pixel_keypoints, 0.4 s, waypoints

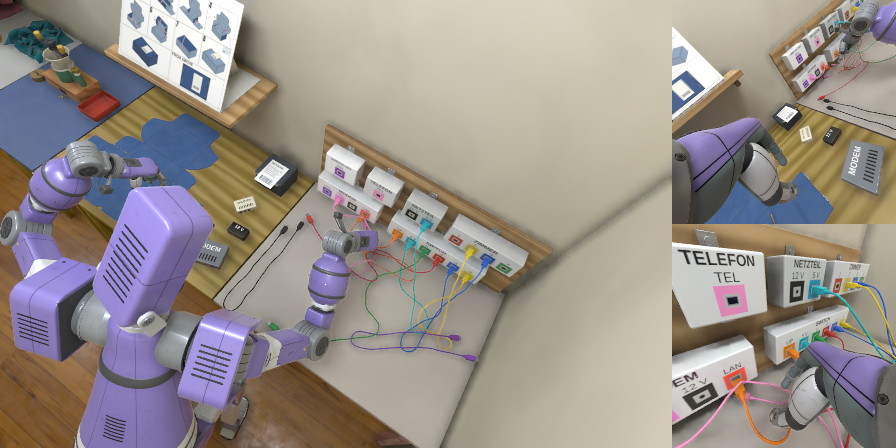R 89 39 1319, -10 -3 99, 99 3 10, 18, tips 15 24 125, 15 70 125, 7 44 75, -10 40 66. L -537 -101 1145, -10 50 86, -77 51 -38, 15, tips 15 -25 124, 15 -68 125, 6 -43 75, -10 -40 67. Base. Camera 1251, 10 -50 -86

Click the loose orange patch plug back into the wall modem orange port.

R523515499518506500527509497t500506499i500495499m499500499r500500500 L304409500311453498325442501t500500500i501500500m500500500r500499499 B500500500
